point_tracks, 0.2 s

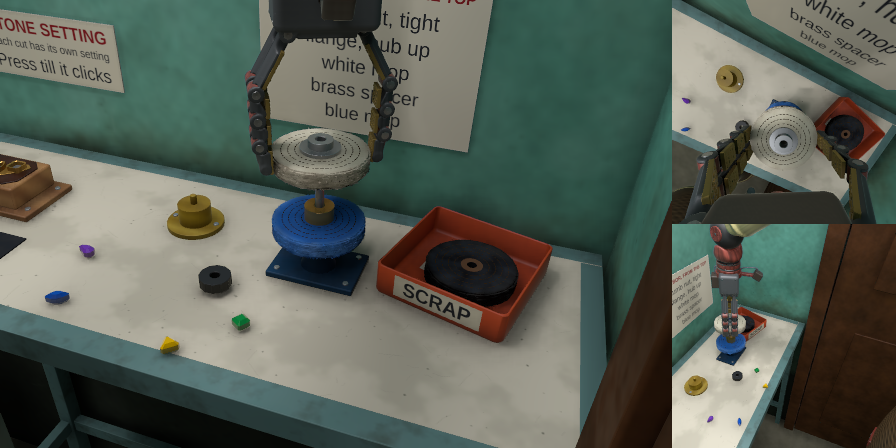R -16 -74 609, -3 82 57, 98 -8 17, 97. Camera 424, 3 -83 -55
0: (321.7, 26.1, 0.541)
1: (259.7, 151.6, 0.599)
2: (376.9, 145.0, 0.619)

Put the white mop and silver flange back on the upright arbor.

0: (322.2, 34.4, 0.545)
1: (263.4, 158.2, 0.603)
2: (374.2, 151.9, 0.622)
